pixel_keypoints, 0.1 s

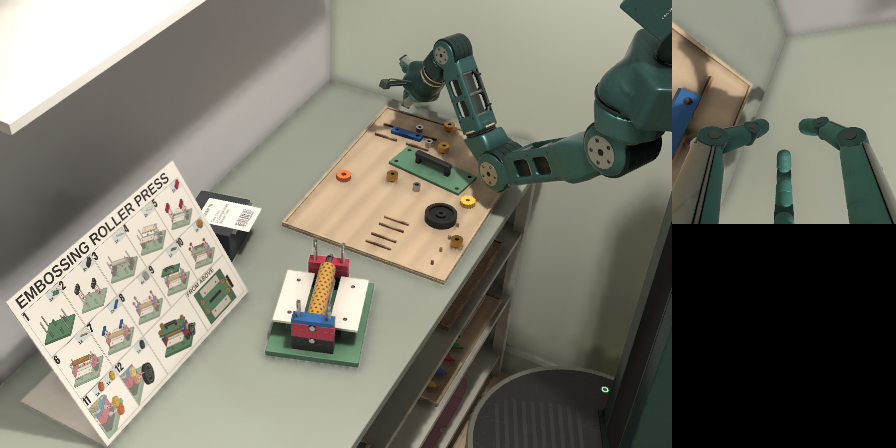R 181 -335 2215, -14 -16 98, 44 -89 -9, 41, tips 0 -29 152, 25 14 153, -25 14 153. Base. Camera 1303, 1 -76 -65

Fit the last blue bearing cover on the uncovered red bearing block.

R586285503571308502586282505t500501500i500500500m499500500 B500500500
